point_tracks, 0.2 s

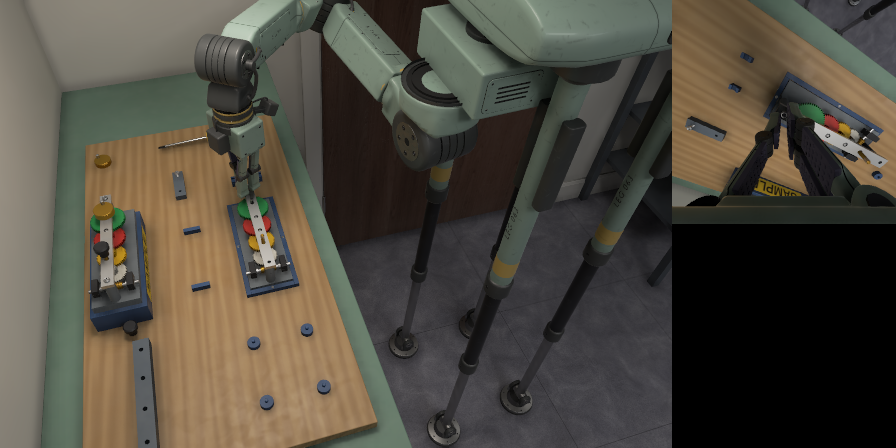R -164 -75 998, -1 67 74, 72 52 -46, 7. Base. Camera 791, 1 -67 -74
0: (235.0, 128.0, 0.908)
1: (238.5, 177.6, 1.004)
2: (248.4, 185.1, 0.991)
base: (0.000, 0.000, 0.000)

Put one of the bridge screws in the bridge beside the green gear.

0: (235.6, 127.1, 0.910)
1: (240.5, 177.8, 1.004)
2: (247.7, 183.2, 0.994)
